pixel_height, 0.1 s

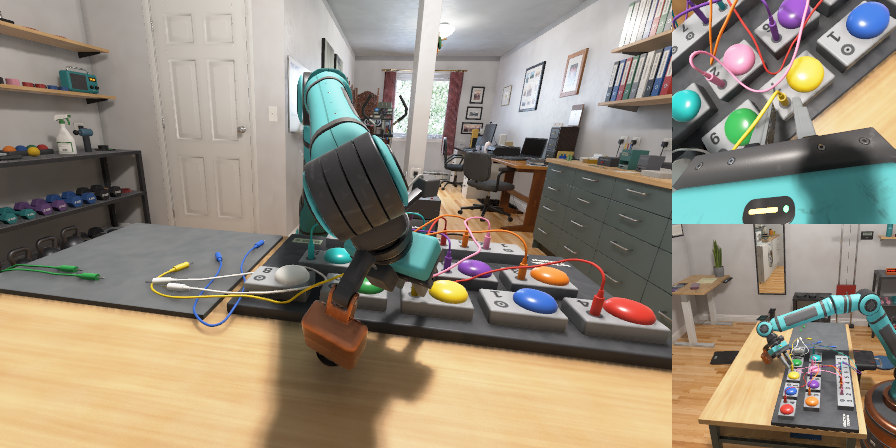R 117 218 430, 43 72 54, 78 1 -63, 25. Base. Camera 289, 1 29 96, 100 -3 0

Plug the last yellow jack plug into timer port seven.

R409256117489498508500 B500500500
